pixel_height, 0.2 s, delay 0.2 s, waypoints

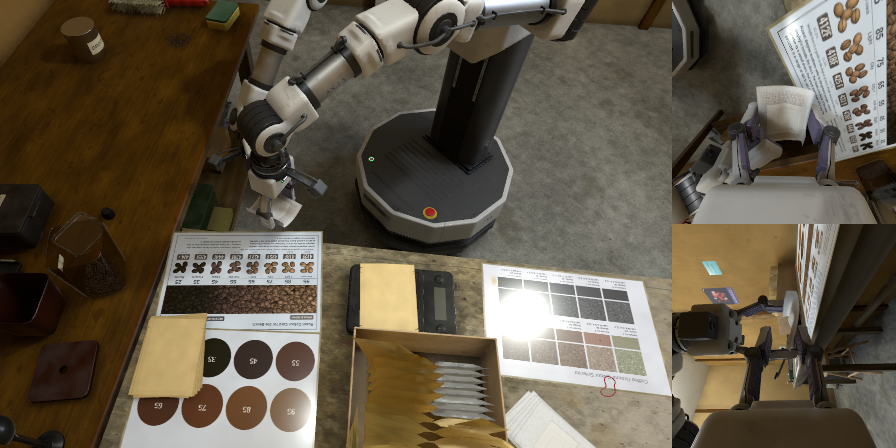R -131 734 551, 31 -1 -95, 1 100 -1, 32. L -114 740 519, 0 100 0, -50 0 -87, 59. Camera 787, 0 84 55, 100 0 0

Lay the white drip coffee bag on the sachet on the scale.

R270193051500500501506 L278208047500500500499
